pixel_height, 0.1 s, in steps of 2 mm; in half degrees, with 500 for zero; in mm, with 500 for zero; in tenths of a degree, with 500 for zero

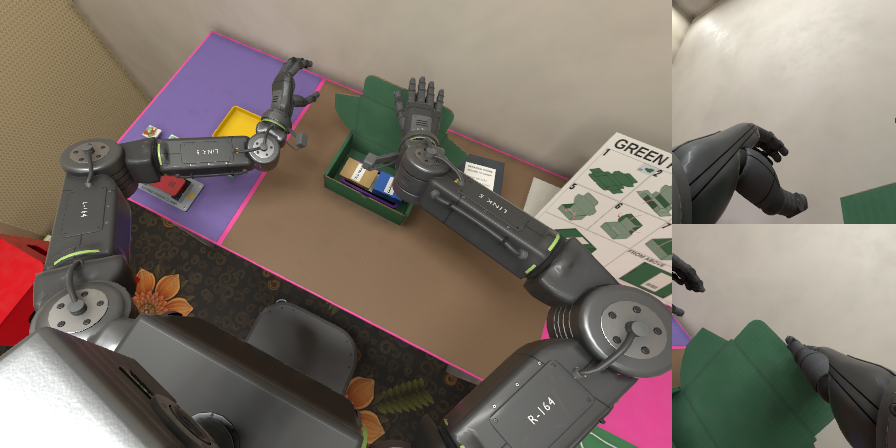R 157 521 384, 9 88 47, 17 -48 86, 23, tips 47 87 62, 22 119 83, 3 126 89, -14 119 85, -33 104 71. L -43 547 520, 65 34 68, 28 72 -63, 50, tips 12 -8 105, 17 -71 106, 3 -70 105, -11 -71 102, -23 -72 92. Base. Camera 1556, 2 95 32, 100 -2 0

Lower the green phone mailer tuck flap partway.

R402134510509500495501t500500500i500502497m500503496r500502497l500501500 L310079505500500500501t500500500i500500500m500500500r500500500 B500500500
